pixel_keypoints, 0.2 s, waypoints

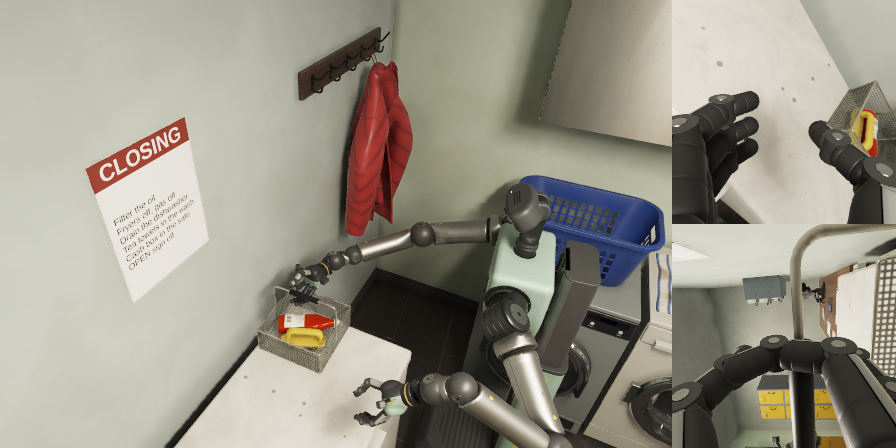R -150 236 1651, -62 41 -67, -3 84 55, 55, tips 0 -33 145, 23 -21 99, 0 40 146, -23 40 146. L 71 507 1323, -78 36 51, -21 -92 32, 42, tips 0 30 145, 23 -29 147, 0 -29 147, -23 -29 147. Camera 2244, 1 -80 -59

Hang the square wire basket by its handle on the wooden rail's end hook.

R479574500456592506457606494t500511500i500500500m500476500r500476500 L560756499522750500527784500t500500500i500500500m500500500r500501500
